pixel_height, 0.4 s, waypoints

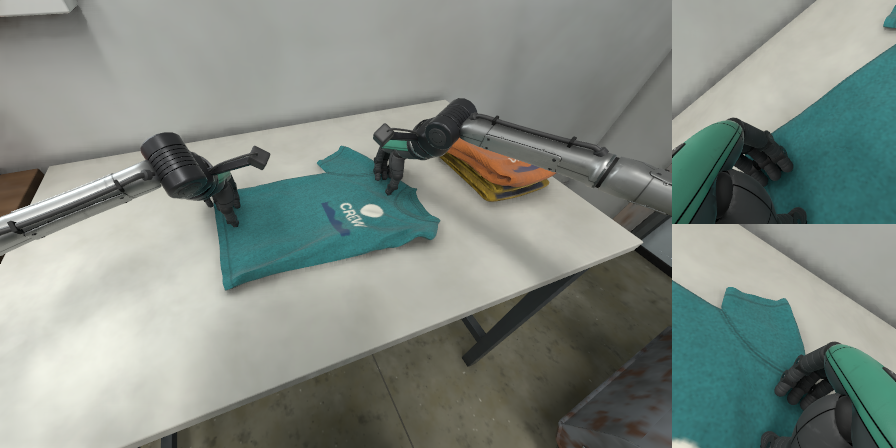R 116 410 502, -11 99 -2, -27 -1 96, 35, tips 15 22 124, 21 72 125, 4 72 125, -12 72 122, -28 74 109. L -199 410 404, 7 100 3, 27 1 -96, 35, tips 15 -22 124, 21 -72 125, 4 -72 125, -12 -72 122, -28 -74 109. Base. Head -4 36. Camera 426, 1 74 67, 100 -1 0

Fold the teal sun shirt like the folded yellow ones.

R384183011499500500488t500507500i500493500m500492500r500491500l500491500 L233213011499500500471t502478496i500512498m500507498r500507500l500507500 B500500500
